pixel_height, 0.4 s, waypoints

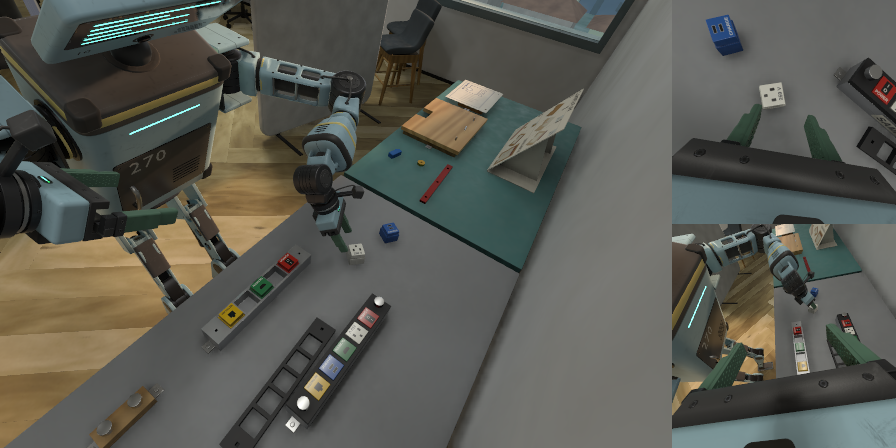R -235 339 333, 46 55 69, 84 -3 -54, 110. L 97 697 585, 47 88 -8, -17 0 -99, 60. Base. Camera 805, 8 74 67, 99 -10 0

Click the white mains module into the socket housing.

R136196466 L355238095500459500500
